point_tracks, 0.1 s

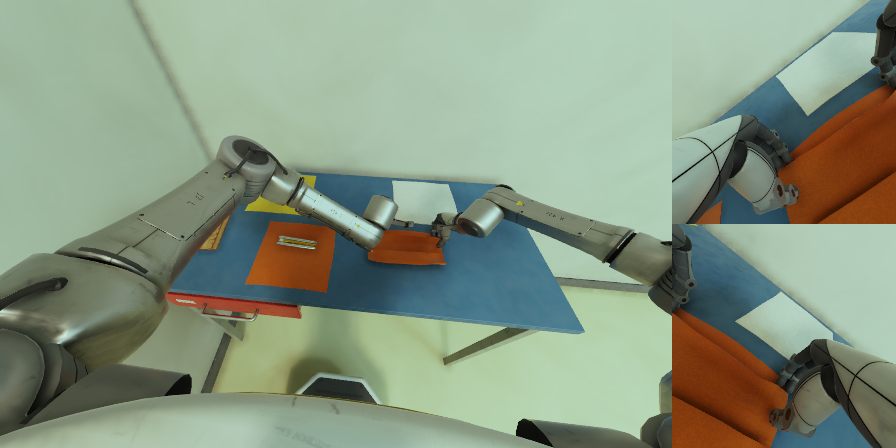R 359 53 793, 0 70 71, 10 -71 70, 32, tips 15 27 134, 25 75 135, 6 74 135, -12 75 132. L 142 37 806, 0 70 71, -10 71 -70, 31, tips 15 -27 134, 25 -74 135, 7 -75 136, -11 -75 131. Base. Head 6 50. Camera 795, 0 -64 -77
0: (448.7, 213.3, 0.707)
1: (437.9, 243.7, 0.775)
2: (434.8, 232.7, 0.811)
3: (0.015, 0.027, 0.134)
4: (0.025, 0.075, 0.135)
5: (0.006, 0.074, 0.135)
6: (-0.012, 0.075, 0.132)
10: (379.3, 208.3, 0.721)
11: (374.7, 238.7, 0.788)
12: (374.3, 228.1, 0.824)
13: (0.015, -0.027, 0.134)
14: (0.025, -0.074, 0.135)
15: (0.007, -0.075, 0.136)
16: (-0.011, -0.075, 0.131)
base: (0.000, 0.000, 0.000)
head: (0.106, 0.874)

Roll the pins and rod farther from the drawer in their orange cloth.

0: (448.6, 215.5, 0.705)
1: (437.4, 245.3, 0.776)
2: (434.3, 232.6, 0.814)
3: (0.014, 0.025, 0.134)
4: (0.025, 0.080, 0.135)
5: (0.006, 0.077, 0.136)
6: (-0.012, 0.077, 0.132)
10: (379.3, 209.9, 0.720)
11: (374.6, 239.8, 0.790)
12: (374.3, 227.8, 0.828)
13: (0.014, -0.024, 0.134)
14: (0.025, -0.078, 0.135)
15: (0.007, -0.077, 0.136)
16: (-0.011, -0.077, 0.131)
head: (0.107, 0.874)
